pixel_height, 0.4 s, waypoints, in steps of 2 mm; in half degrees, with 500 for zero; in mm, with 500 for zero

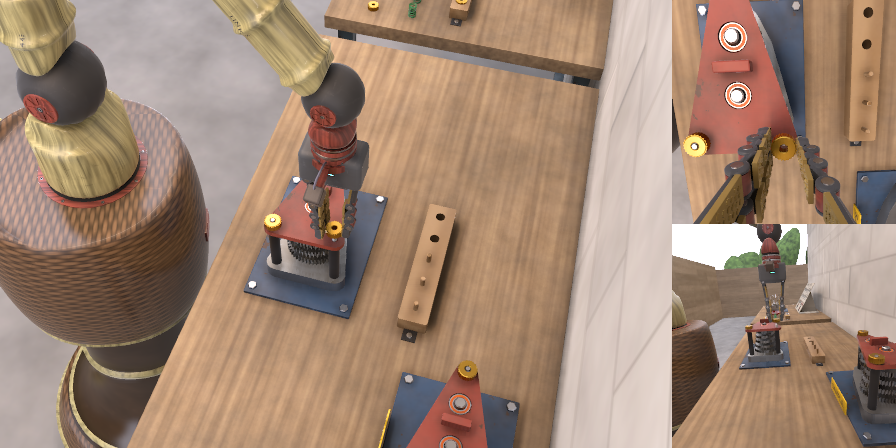R -2 997 737, 0 100 1, 96 0 -28, 26. Camera 2018, 0 80 59, 100 0 0

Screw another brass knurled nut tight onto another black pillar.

R333224508500500500492
